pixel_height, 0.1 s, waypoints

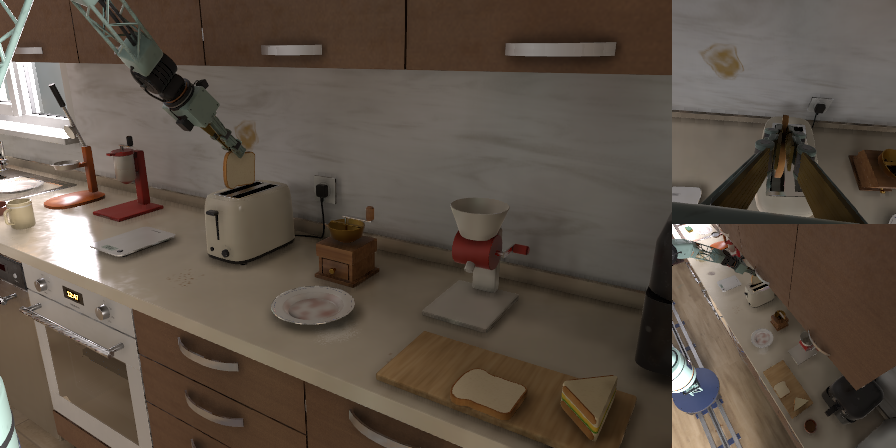R -301 324 1659, 46 71 54, 76 0 -65, 6. Base. Camera 636, -1 32 95, 100 2 0

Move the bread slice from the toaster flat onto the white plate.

R237143332501510501501 B500500500
